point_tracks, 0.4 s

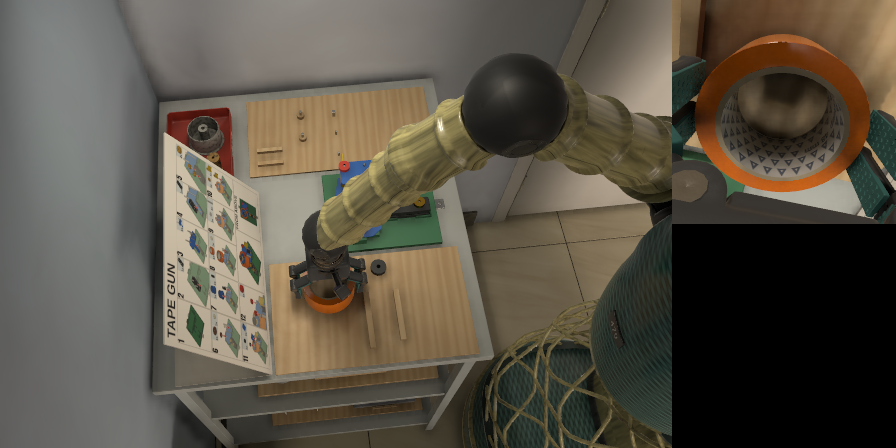R -16 124 1352, 0 46 89, -99 10 -5, 112. Base. Camera 1286, -1 -46 -89
0: (326.5, 259.3, 1.245)
1: (359.1, 280.1, 1.355)
2: (295.4, 286.6, 1.349)
base: (0.000, 0.000, 0.000)

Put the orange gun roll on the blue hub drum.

0: (326.5, 259.2, 1.246)
1: (355.0, 280.5, 1.355)
2: (299.5, 286.2, 1.349)
